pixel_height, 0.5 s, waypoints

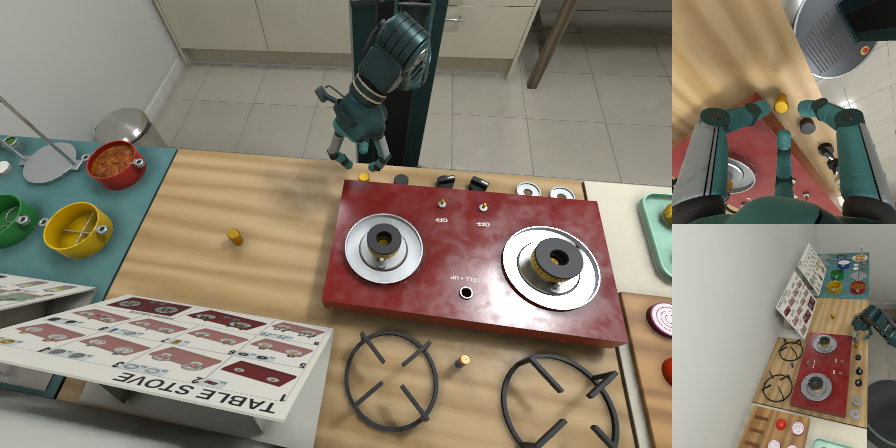R 7 567 475, 0 100 0, 94 0 34, 39, tips 0 -28 152, 24 14 152, -24 14 152. Base. Camera 654, -7 87 49, 100 8 0

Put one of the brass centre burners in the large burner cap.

R362163072500499500501t500500500i500500500m500500500 B500500499
